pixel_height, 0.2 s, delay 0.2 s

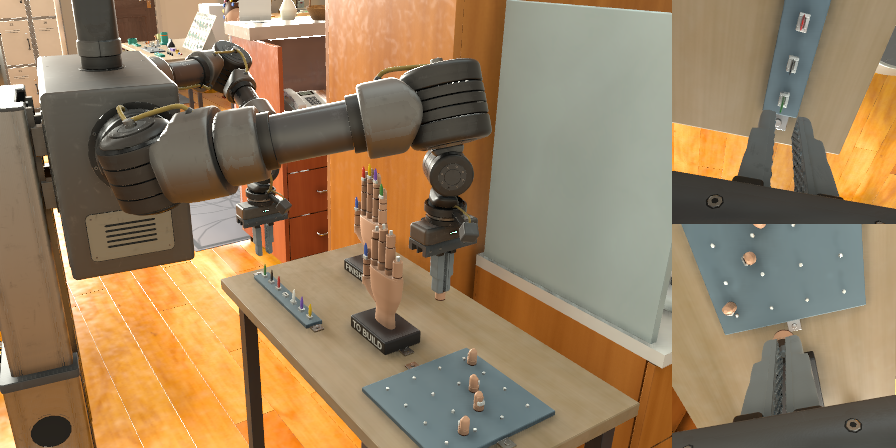R 178 541 1013, 0 100 0, -86 0 -51, 5. L -177 663 1425, 0 100 0, -86 0 -51, 15. Base. Camera 749, 0 39 92, 100 1 0

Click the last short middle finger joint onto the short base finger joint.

R415235266500500500495 L263248086 B500500500
